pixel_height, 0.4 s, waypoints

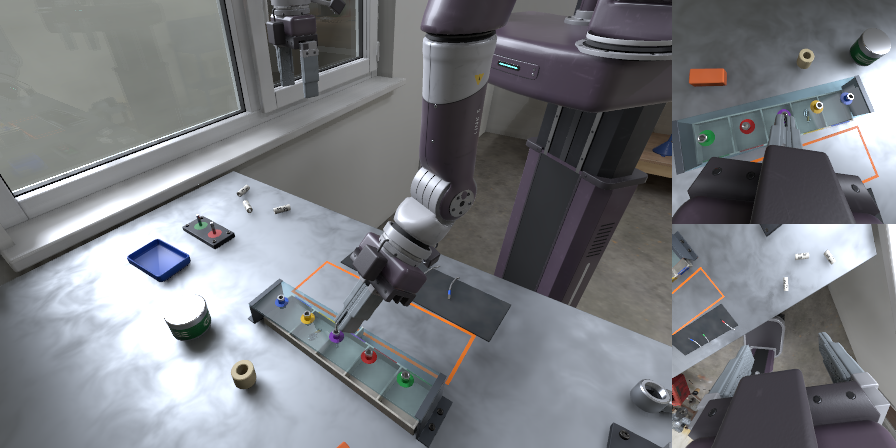R -83 193 750, -1 100 0, -52 0 85, 94. L -1 414 338, -57 77 -28, -45 0 90, 3. Camera 484, -3 58 81, 100 4 0

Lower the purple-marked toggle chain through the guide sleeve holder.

R298084292 L347320070500500500503
